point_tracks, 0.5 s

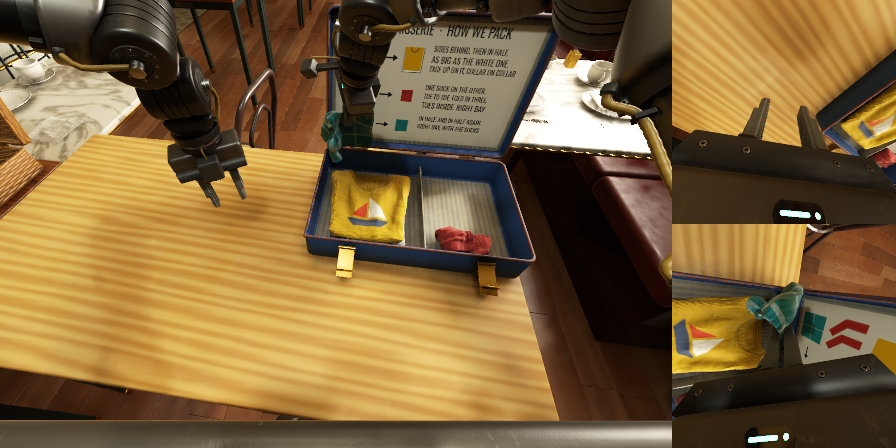R 25 -230 625, -10 25 96, -22 -95 22, 3. L -207 -54 553, 5 61 79, 93 -32 18, 40. Base. Head 0 52. Camera 556, 0 -61 -79
0: (355.5, 76.6, 0.510)
1: (347.5, 122.0, 0.623)
2: (345.1, 112.7, 0.628)
10: (201.5, 142.8, 0.458)
11: (243.0, 190.1, 0.558)
12: (212.0, 199.4, 0.547)
base: (0.000, 0.000, 0.000)
head: (0.001, 0.909)

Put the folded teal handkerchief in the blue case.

0: (355.3, 76.7, 0.509)
1: (347.5, 122.4, 0.622)
2: (344.9, 112.4, 0.628)
10: (201.3, 143.0, 0.458)
11: (242.9, 190.2, 0.558)
12: (211.9, 199.5, 0.548)
base: (0.000, 0.000, -0.261)
